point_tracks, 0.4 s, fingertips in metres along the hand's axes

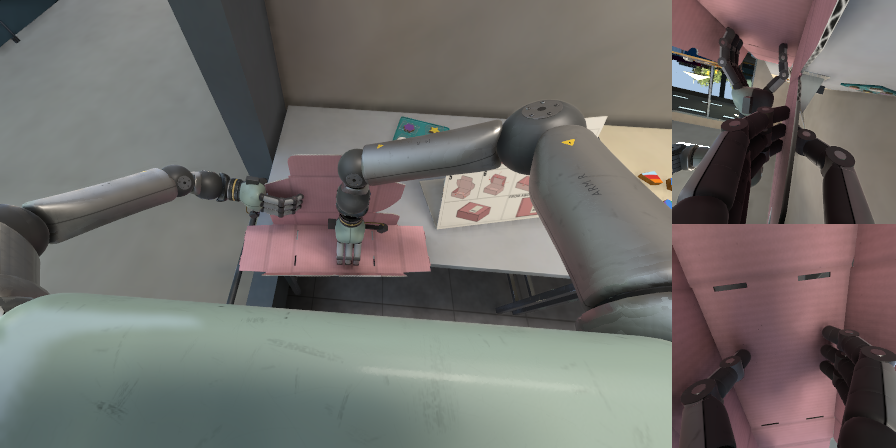R 36 63 762, -1 53 85, -4 85 -53, 82, tips 0 -49 145, 23 51 147, 0 51 147, -23 51 147. L -106 -65 699, 98 15 14, 4 -79 61, 0, tips 0 11 145, 23 -2 144, 0 -3 146, -23 -5 146. Base. Head 4 62. Camera 726, 0 -47 -88
0: (349.4, 223.0, 0.660)
1: (347.4, 229.6, 0.788)
2: (346.7, 260.2, 0.735)
3 thumb: (0.000, -0.049, 0.145)
4 index: (0.023, 0.051, 0.147)
5 middle: (0.000, 0.051, 0.147)
6 ring: (-0.023, 0.051, 0.147)
10: (250.9, 191.6, 0.682)
11: (296.5, 196.4, 0.705)
12: (295.5, 201.8, 0.693)
13 thumb: (0.000, 0.011, 0.145)
14 index: (0.023, -0.002, 0.144)
15 middle: (0.000, -0.003, 0.146)
16 ring: (-0.023, -0.005, 0.146)
base: (0.000, 0.000, 0.000)
head: (0.074, 1.081)

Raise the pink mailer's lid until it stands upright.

0: (349.4, 224.2, 0.671)
1: (347.4, 232.0, 0.800)
2: (347.1, 263.3, 0.739)
3 thumb: (0.000, -0.055, 0.145)
5 middle: (0.000, 0.050, 0.147)
6 ring: (-0.023, 0.051, 0.146)
10: (253.0, 192.2, 0.685)
11: (298.3, 197.3, 0.708)
12: (297.3, 202.6, 0.696)
13 thumb: (0.000, -0.015, 0.129)
14 index: (0.023, 0.004, 0.141)
15 middle: (0.000, 0.009, 0.140)
16 ring: (-0.023, 0.010, 0.139)
head: (0.075, 1.080)
